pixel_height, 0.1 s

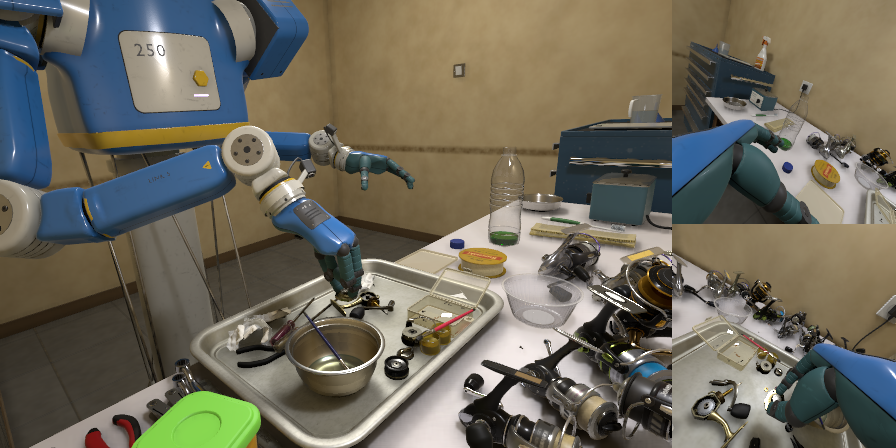R -1 239 500, 19 97 17, 67 0 -75, 5, tips 15 31 125, 16 60 126, 7 44 67. L 112 170 900, 25 46 -85, -96 -1 -29, 96, tips 15 12 123, 21 -106 124, 4 -106 125. Camera 313, -2 28 96, 100 6 0

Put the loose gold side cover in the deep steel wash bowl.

R339283093496499504495t500506499i501495499m500500500 L387183143
